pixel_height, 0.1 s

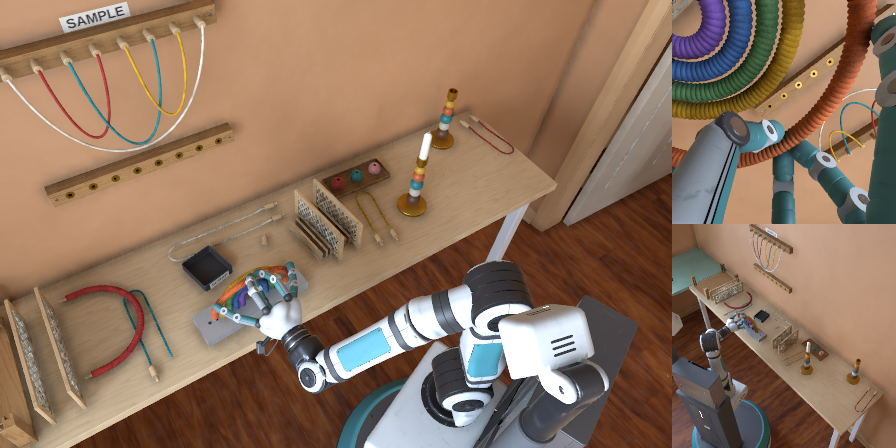R -138 1004 635, -59 -13 79, 8 -99 -10, 11, tips 0 -14 146, 95 -31 142, 7 11 145, -9 11 145, -96 -31 142. Base. Camera 1178, 3 78 62, 100 -4 0

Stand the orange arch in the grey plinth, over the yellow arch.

R253279168500500499489t500504498i500500500m498498498r502499499l500499500 B500500500
